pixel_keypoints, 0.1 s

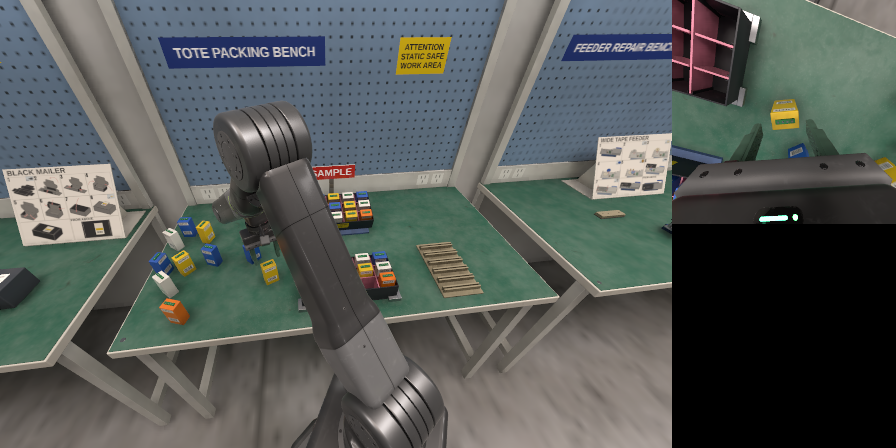R -225 106 830, 1 77 64, -86 33 -39, 62. Base. Camera 727, 0 -77 -63

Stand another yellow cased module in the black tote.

R422505501441540501417554501 B500500500
